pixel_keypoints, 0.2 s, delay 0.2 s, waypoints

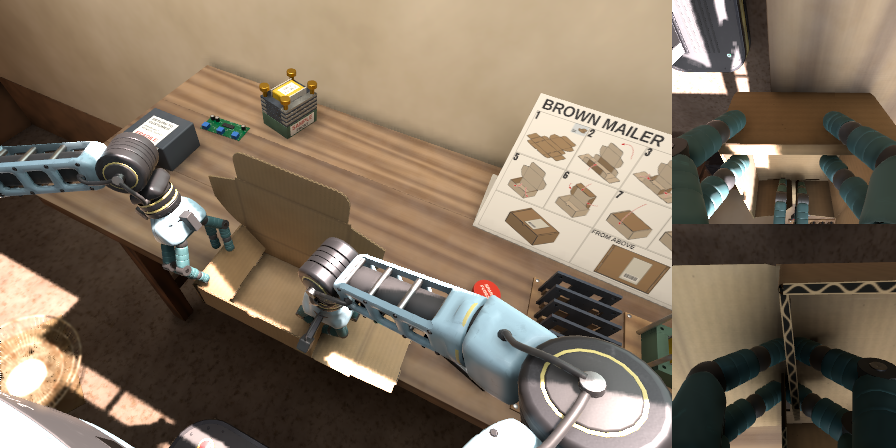R -14 178 685, -3 52 85, -90 -39 21, 0, tips 18 -2 126, 19 11 126, -19 6 125, -19 -7 125. L -232 64 675, 29 69 66, 43 -71 55, 56, tips 18 36 131, 19 -36 131, -19 -35 130, -19 37 131. Base. Camera 1512, 5 -59 -81

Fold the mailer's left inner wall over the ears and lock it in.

R493612515496650512487643512t500510496i500484494m500486492r500515492 L341481484386524500358574495t500500500i500500500m500499502r500500501 B500501500
